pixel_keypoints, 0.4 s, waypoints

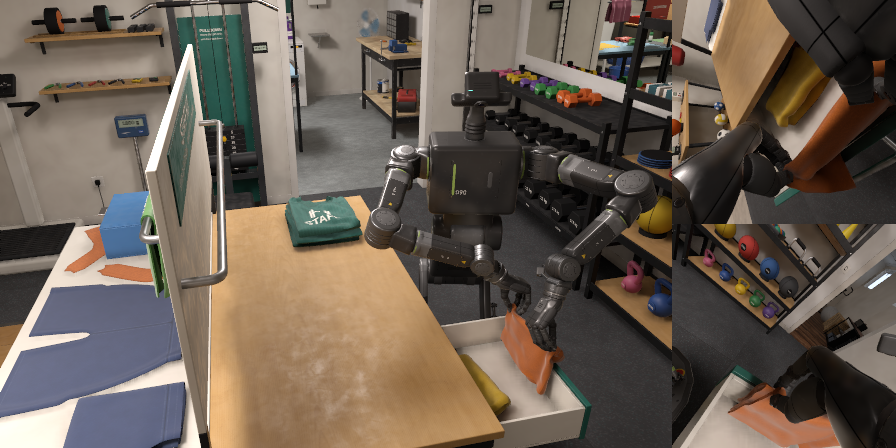R 554 258 1672, 15 92 37, 98 -19 8, 3, tips 19 32 125, 21 50 126, 7 50 126, -12 47 122, -28 49 109. L 591 336 1510, 37 92 15, 92 -39 8, 1, tips 11 -35 125, 20 -51 125, 4 -51 127, -13 -47 122, -28 -49 109. Base. Camera 1837, -3 -90 -44

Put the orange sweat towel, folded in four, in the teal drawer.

R674584508673635508677634508t500537482i497478489m498489494r500499500l500500500 L693635508709690508704693508t509462482i499517491m501512493r500500500l500500500 B500500500
